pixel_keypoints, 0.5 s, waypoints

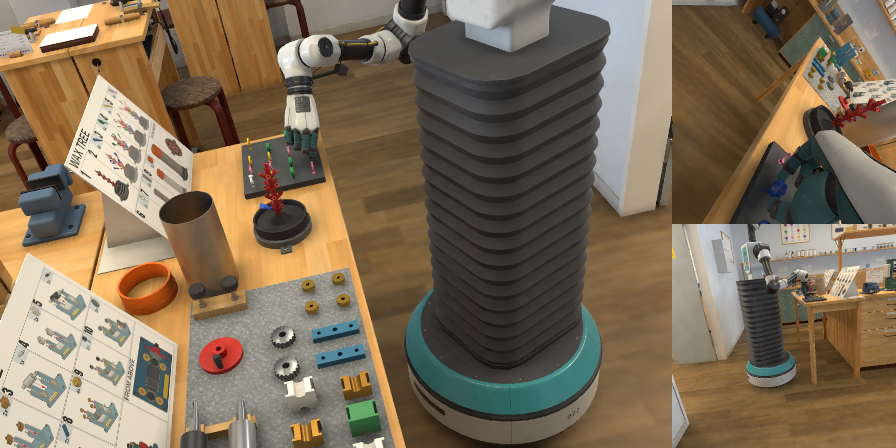R -62 -166 1495, -1 81 59, 14 59 -80, 9, tips 15 30 124, 16 64 125, 6 43 74, -10 40 66, -21 39 59. Base. Camera 1657, -16 -78 -60

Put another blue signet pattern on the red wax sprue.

R472325500472390497473396502t500504499i500496499m500500495r500501496l500501496 B500500500
